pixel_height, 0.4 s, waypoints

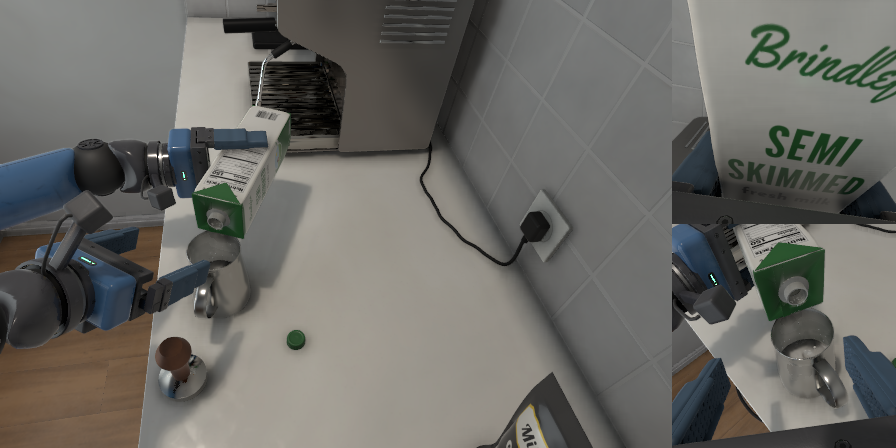R -167 411 309, 36 54 76, 91 0 -42, 94. L -77 414 499, 98 2 20, -2 100 -1, 70. Camera 565, 7 73 68, 100 -10 0

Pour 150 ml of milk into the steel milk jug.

R161255154 L258169136471500507496
